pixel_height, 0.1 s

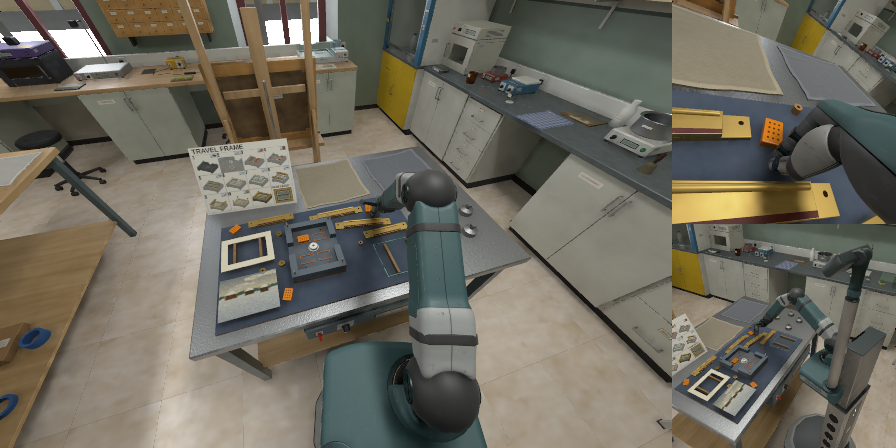R 166 752 713, -24 97 9, 35 0 94, 0, tips 14 37 125, 17 49 125, 6 44 73. Base. Head 1 49. Camera 779, 0 76 65, 100 0 0

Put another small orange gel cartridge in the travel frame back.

R372211026500501500500t501506498i500500500m500500499 B500500500
